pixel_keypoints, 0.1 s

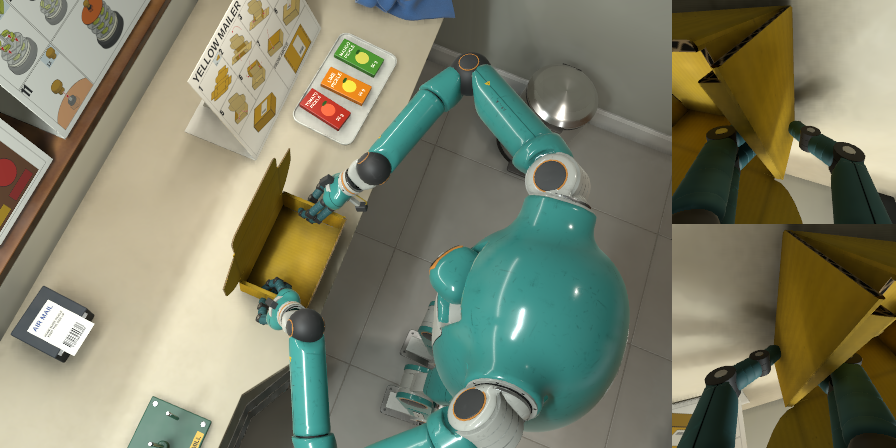R -66 -37 1640, -63 34 70, -19 80 -57, 6, tips 0 -11 144, 12 12 146, -12 12 145. L -155 163 1557, -41 -15 90, -51 86 -9, 9, tips 0 14 144, 12 -12 146, -12 -12 146. Base. Camera 2390, 9 -33 -94

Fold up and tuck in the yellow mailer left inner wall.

R503446499472467501470484498t500499500i500500500m500500500 L450624497428613498433600498t500500499i500499500m500499500 B500500500
